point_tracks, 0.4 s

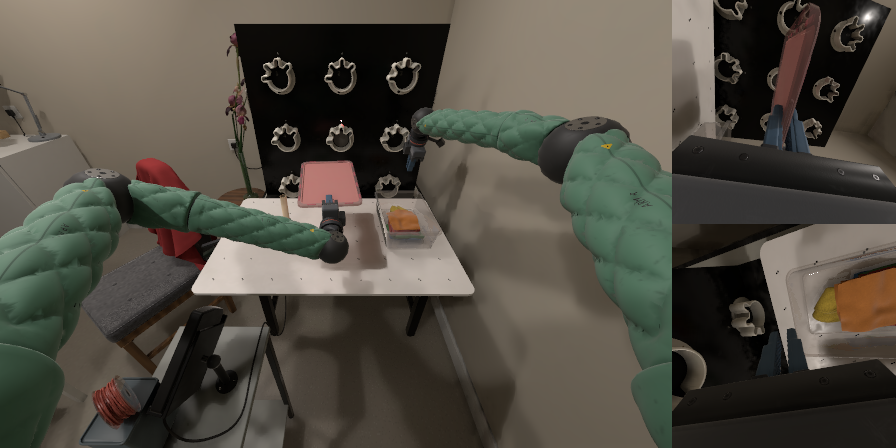R 311 -242 1026, 0 58 81, 2 81 -58, 10. L -23 -79 798, -6 -67 74, 0 -74 -68, 6. Base. Head 2 36. Camera 643, 0 -80 -60
0: (416.3, 141.6, 0.929)
1: (407.9, 163.4, 1.035)
2: (409.3, 168.2, 1.018)
10: (329.7, 223.6, 0.710)
11: (328.0, 195.8, 0.790)
12: (328.1, 202.1, 0.807)
base: (0.000, 0.000, 0.000)
head: (0.035, 0.630)

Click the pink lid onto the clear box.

0: (416.2, 142.0, 0.931)
1: (407.9, 164.2, 1.036)
2: (408.8, 167.4, 1.024)
10: (355.8, 228.5, 0.733)
11: (352.4, 201.1, 0.813)
12: (352.0, 206.9, 0.830)
base: (0.000, 0.000, 0.001)
head: (0.034, 0.628)
